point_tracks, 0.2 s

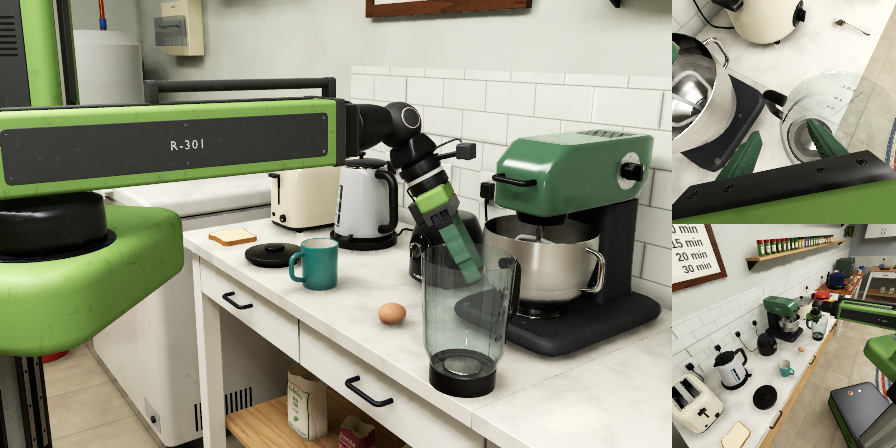R 219 70 1054, 47 88 5, -24 18 -95, 72. Camera 506, 0 -97 -26
0: (437.0, 200.7, 1.048)
1: (473.2, 260.3, 1.097)
2: (470.7, 274.3, 1.010)

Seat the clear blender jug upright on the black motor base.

0: (438.1, 201.8, 1.043)
1: (473.8, 264.3, 1.075)
2: (472.4, 272.5, 1.025)
